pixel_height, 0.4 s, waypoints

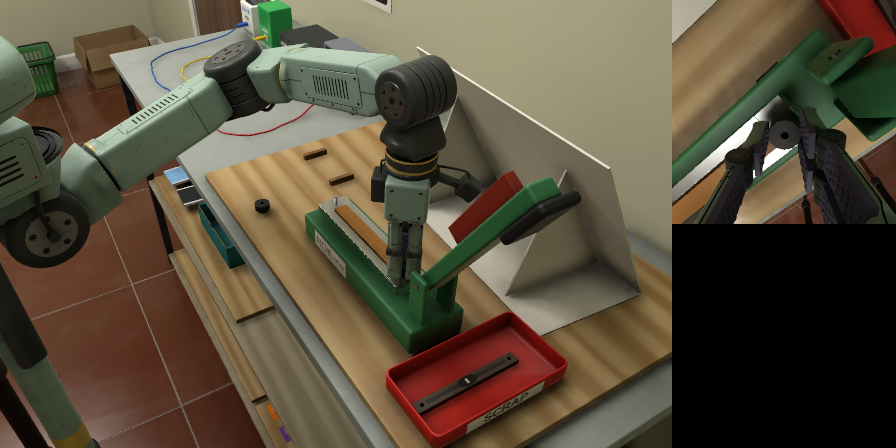R 81 527 603, 0 100 0, -22 0 -98, 25. Camera 638, -2 61 79, 100 3 0

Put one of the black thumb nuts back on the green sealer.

R405257111500603500496
